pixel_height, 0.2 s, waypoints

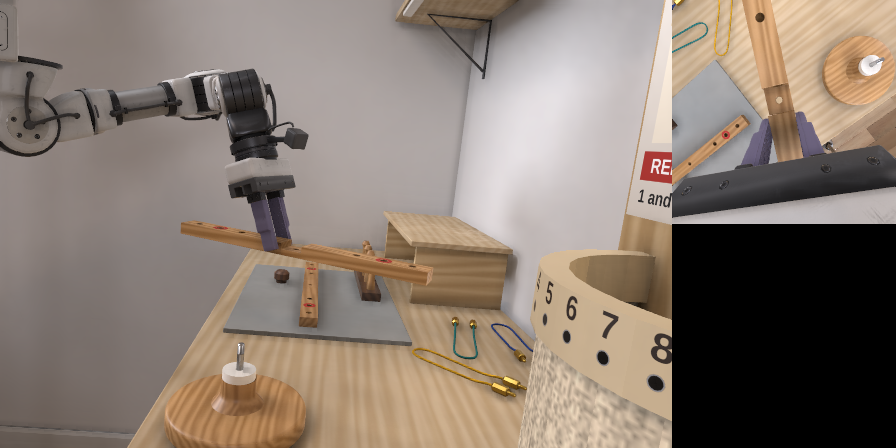R -74 152 734, 32 94 -14, -40 0 -92, 31. Base. Camera 331, 1 16 99, 100 -9 0

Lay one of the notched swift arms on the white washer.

R274243182500527500489
